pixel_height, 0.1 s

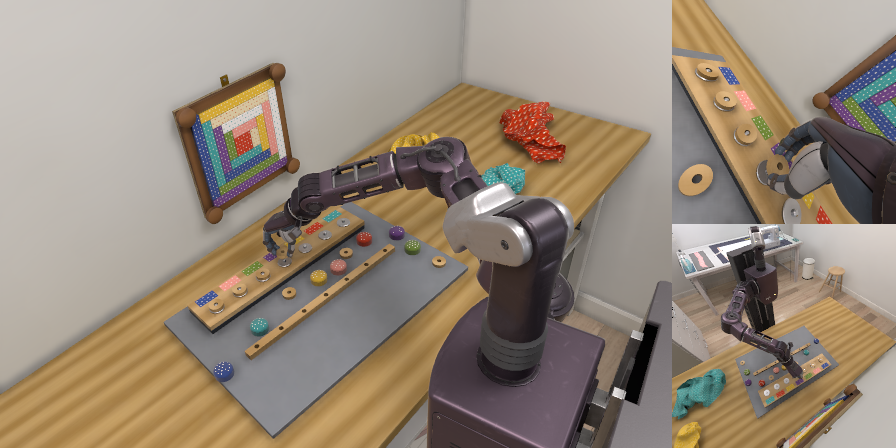R -191 808 913, 0 100 1, -89 0 45, 22, tips 13 22 104, 20 57 105, 5 58 105, -9 36 47, -18 36 43. Base. Camera 881, -6 63 78, 100 9 0

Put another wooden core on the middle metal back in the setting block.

R282255058500500500485t500509498i500497499m500493498r500500500l500500500 B500500500
